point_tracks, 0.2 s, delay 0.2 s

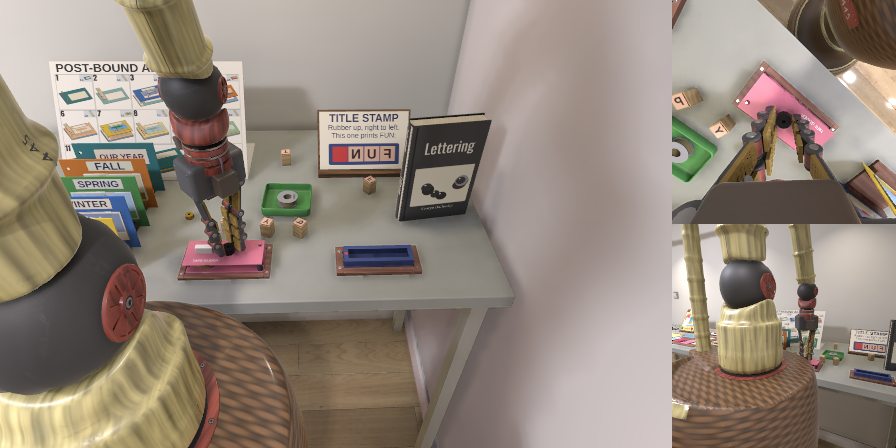R -191 30 738, -2 74 67, -70 46 -54, 20. Base. Camera 567, 2 -75 -66
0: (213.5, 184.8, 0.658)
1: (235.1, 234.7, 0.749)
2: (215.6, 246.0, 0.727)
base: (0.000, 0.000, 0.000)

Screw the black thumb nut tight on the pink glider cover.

0: (213.5, 185.1, 0.658)
1: (238.2, 234.7, 0.750)
2: (212.2, 247.1, 0.726)
